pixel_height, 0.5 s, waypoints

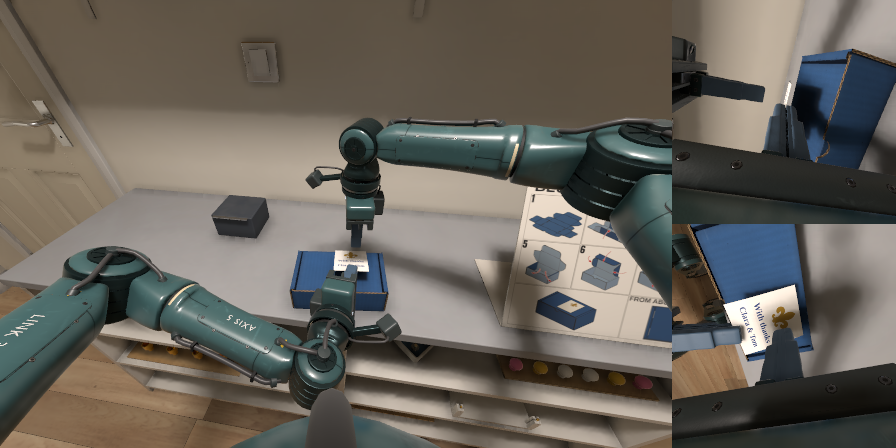R 42 350 388, 0 100 0, 2 0 100, 0. L 30 377 325, 26 20 94, -2 98 -21, 0. Base. Camera 484, 0 62 79, 100 0 0

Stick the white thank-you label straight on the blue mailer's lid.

R347255081500503500501 L348279089500500500499 B500500500
